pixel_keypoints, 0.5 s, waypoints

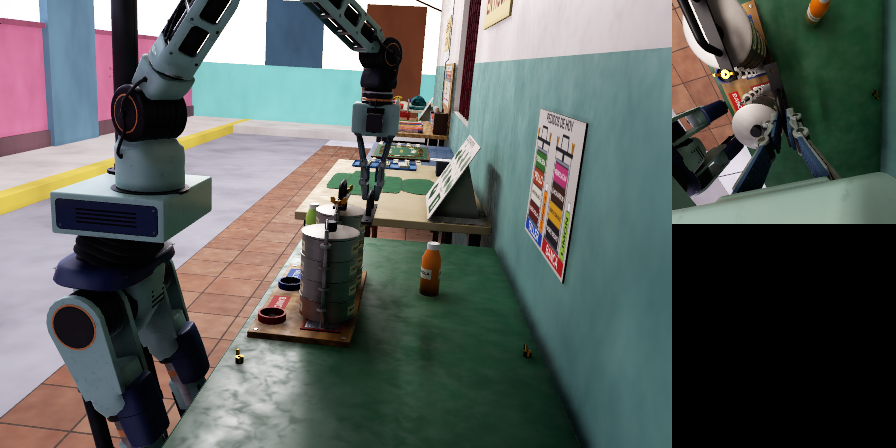R 75 -71 1327, -5 96 26, 99 8 -12, 10. Base. Camera 548, 5 -97 -25

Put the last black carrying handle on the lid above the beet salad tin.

R504342471495429471505430472 B500500500
